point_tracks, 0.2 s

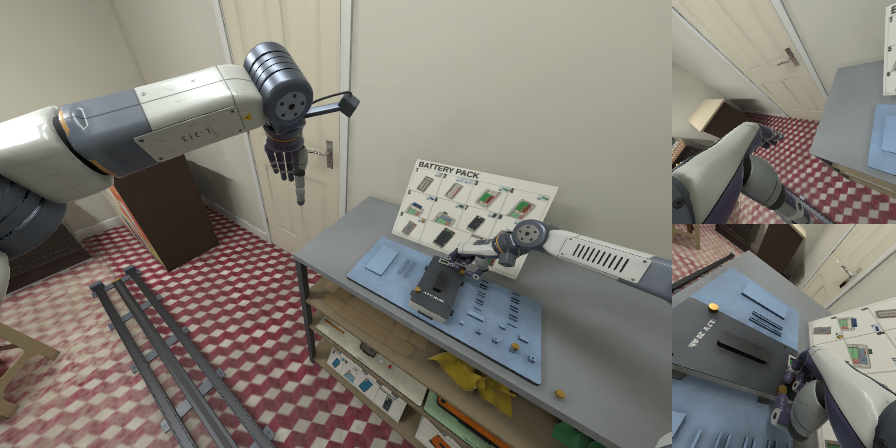R 384 148 684, 1 82 57, -65 -43 63, 8, tips 17 31 107, 18 63 108, 6 44 74, -10 40 66, -21 39 60. L -83 -82 490, 0 81 58, 23 57 -79, 96, tips 15 12 123, 21 -106 124, 4 -106 125, -13 -107 122, -28 -104 102. Base. Camera 560, 0 -81 -58
0: (474.7, 241.0, 0.615)
1: (465.5, 274.0, 0.675)
2: (456.4, 268.8, 0.693)
3: (0.017, 0.031, 0.107)
4: (0.018, 0.063, 0.108)
5: (0.006, 0.044, 0.074)
6: (-0.010, 0.040, 0.066)
7: (-0.021, 0.039, 0.060)
10: (290.7, 127.3, 0.420)
11: (299.7, 198.3, 0.444)
12: (294.7, 175.0, 0.536)
13: (0.015, 0.012, 0.123)
14: (0.021, -0.106, 0.124)
15: (0.004, -0.106, 0.125)
16: (-0.013, -0.107, 0.122)
17: (-0.028, -0.104, 0.102)
base: (0.000, 0.000, 0.000)

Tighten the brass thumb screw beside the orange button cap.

0: (474.3, 241.1, 0.615)
1: (465.3, 273.0, 0.679)
2: (455.3, 269.8, 0.689)
7: (-0.021, 0.039, 0.059)
10: (290.6, 127.4, 0.421)
11: (299.6, 198.3, 0.445)
12: (294.7, 175.0, 0.536)
